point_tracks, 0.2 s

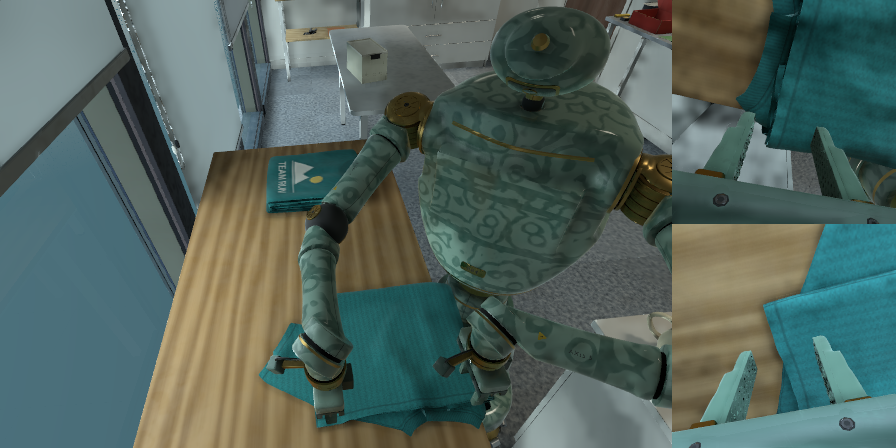R -12 337 719, 4 72 69, -11 -68 72, 51. L 263 310 735, 5 73 69, -12 -68 73, 51. Base. Camera 1617, -4 -74 -68
0: (325.1, 371.6, 0.636)
1: (330.6, 420.1, 0.693)
2: (326.8, 381.8, 0.744)
10: (484.1, 352.6, 0.652)
11: (463.8, 365.5, 0.760)
12: (477.5, 401.4, 0.709)
base: (0.000, 0.000, 0.000)

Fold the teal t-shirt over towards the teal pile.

0: (324.5, 376.6, 0.644)
1: (329.8, 421.9, 0.704)
2: (326.3, 385.9, 0.752)
10: (481.1, 357.7, 0.659)
11: (460.9, 368.5, 0.769)
12: (474.1, 404.5, 0.718)
